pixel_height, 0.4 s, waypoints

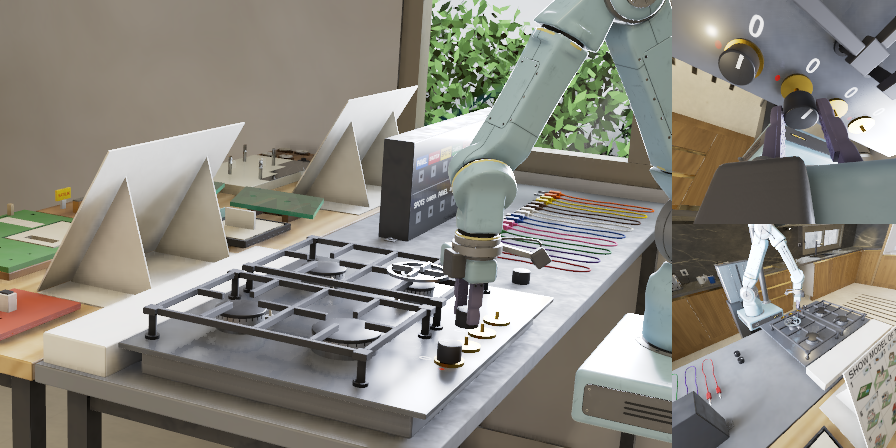R 215 481 1501, 1 100 0, -31 0 95, 32. Base. Camera 585, 1 23 97, 100 -5 0

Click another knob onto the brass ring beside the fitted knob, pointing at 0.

R470327084500500500468 B500500500
